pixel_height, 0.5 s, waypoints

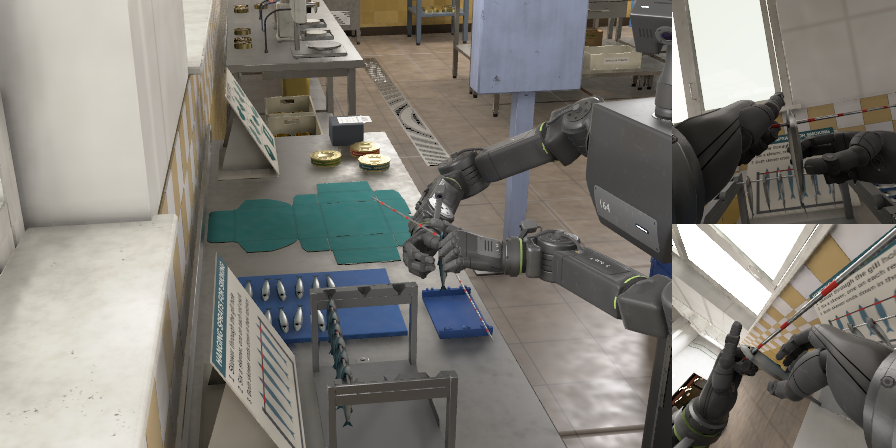R 166 616 1301, 46 -2 -89, -89 4 -46, 29, tips 12 19 104, 20 60 106, 6 59 105, -9 34 54, -19 34 49. L 152 603 1280, -74 53 41, 66 67 33, 0, tips 45 -84 65, 19 -39 47, 4 -37 45, -11 -35 41, -24 -37 43. Base. Camera 890, -1 39 92, 100 2 0

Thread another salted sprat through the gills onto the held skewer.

R405238270500500500501t500501500i500500500m500500500r500499501l501500501 L433257286t500500500i500499499m500499499r500499499l500500500 B500500500
